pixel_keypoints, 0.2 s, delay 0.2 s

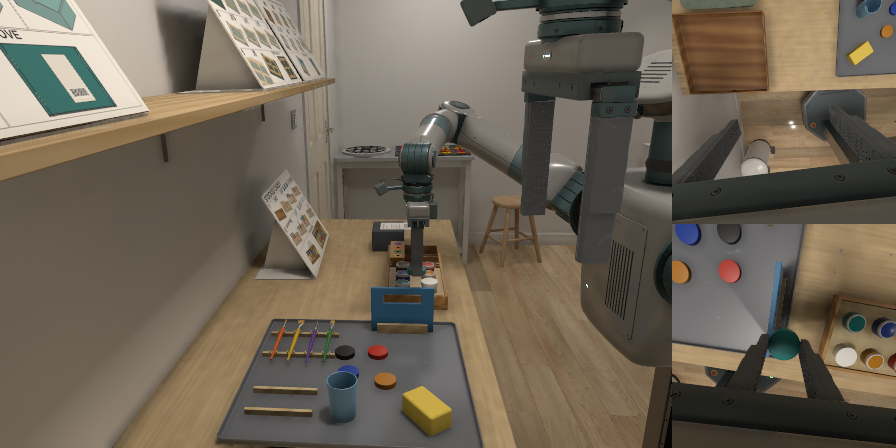R 192 102 1212, 4 96 28, 10 -28 95, 44. L 212 -1 484, 4 95 30, 2 -30 95, 128. Base. Camera 627, -4 -95 -30

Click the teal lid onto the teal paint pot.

R567490605567561610566549597 L733303501693467501757537501 B500500500
